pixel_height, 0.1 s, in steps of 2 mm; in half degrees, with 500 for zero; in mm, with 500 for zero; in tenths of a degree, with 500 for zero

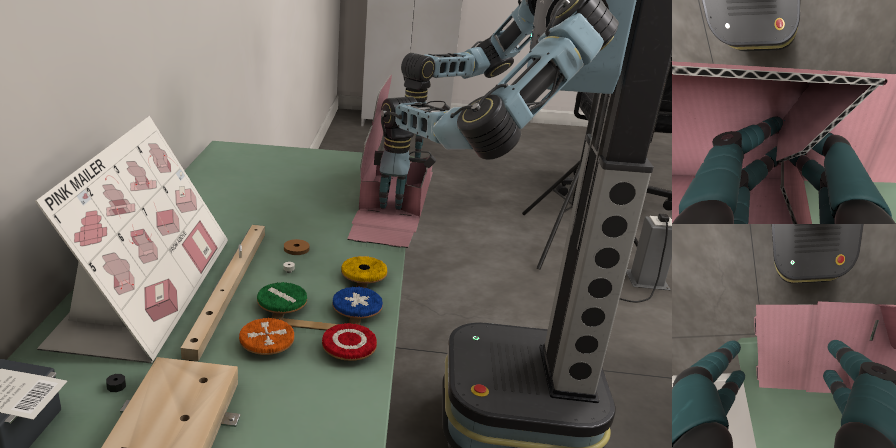R 231 620 1775, 2 100 0, -18 0 -98, 90, tips 19 -53 131, 19 53 131, -19 53 131, -19 -53 131. L 155 654 1476, -1 100 0, -18 0 -98, 0, tips 17 6 130, 19 -8 130, -19 -6 130, -19 9 131. Base. Camera 1432, 2 44 90, 100 -3 0

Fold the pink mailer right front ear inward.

R411147405500500500499t500500500i500500500m500500500r500500500 L390201389501499500500t501489495i500516492m500512494r500484493 B500500500
